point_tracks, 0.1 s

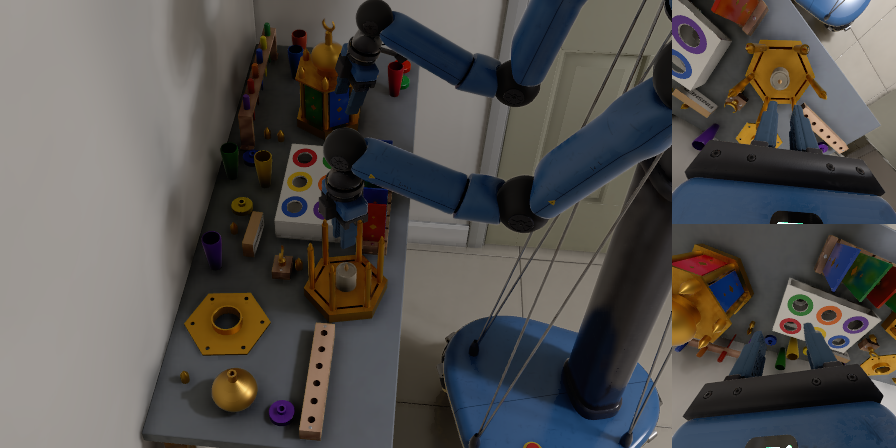R 25 -276 1882, -23 62 75, 37 77 -52, 54. L 16 23 1633, 0 68 73, 46 65 -60, 21. Base. Camera 1404, 0 -68 -73
0: (360.3, 56.2, 1.792)
1: (340.1, 86.2, 1.901)
2: (352.6, 109.6, 1.863)
10: (343.5, 190.6, 1.545)
11: (348.2, 241.9, 1.621)
12: (338.2, 227.8, 1.646)
base: (0.000, 0.000, 0.000)

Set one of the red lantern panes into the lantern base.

0: (360.4, 56.1, 1.792)
1: (340.2, 86.2, 1.901)
2: (352.7, 109.5, 1.863)
10: (354.1, 175.7, 1.571)
11: (356.6, 227.4, 1.646)
12: (349.8, 212.8, 1.672)
